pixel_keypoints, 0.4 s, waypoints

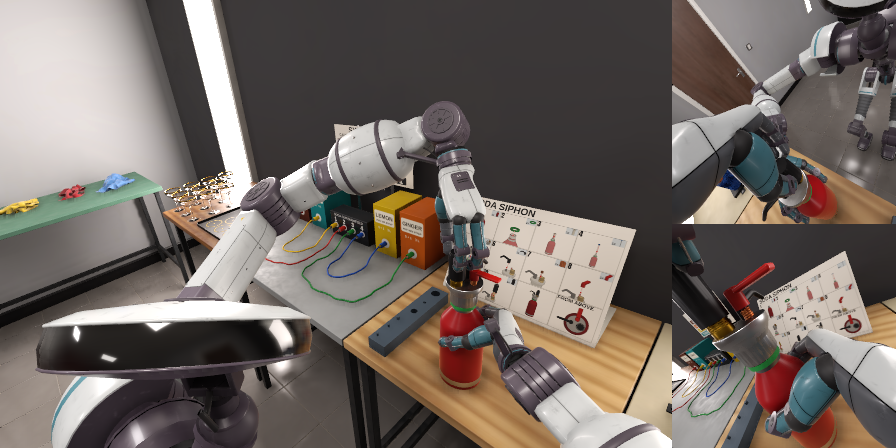R 278 233 808, -51 22 83, 75 -37 55, 85, tips 21 5 153, 29 109 155, 6 111 154. L 234 59 708, 10 90 43, -14 -42 90, 41, tips 21 -26 153, 30 -87 155, 6 -88 155. Base. Camera 1577, -11 -90 -43

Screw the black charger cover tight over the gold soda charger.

R672656500612671505634639495t502531498i499482500m501488500 L622458497606538484634550511t500499500i500498500m500499500 B500500500
